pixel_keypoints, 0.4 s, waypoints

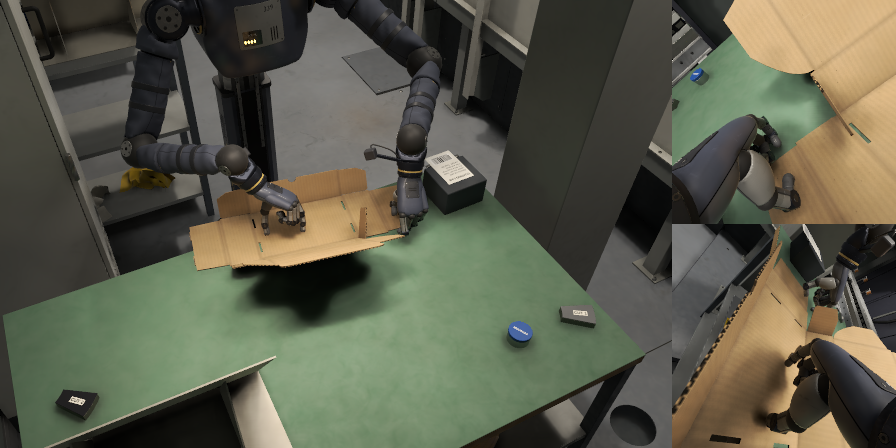R -126 10 1579, 4 87 48, 100 -7 5, 48, tips 10 4 124, 14 91 126, 6 44 72, -10 41 65, -21 40 58. L 150 1 1600, -17 59 79, -18 -80 56, 25, tips 16 -19 107, 16 -75 108, 6 -43 74, -10 -40 66, -22 -39 59. Base. Camera 1150, 0 -70 -71

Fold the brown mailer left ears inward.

R444445498431511498462508499t505499500i501499500m500500500r500500499l500500500 L568449515554482514560507512t500501499i500499500m500500500r500501500l500500500 B500500500
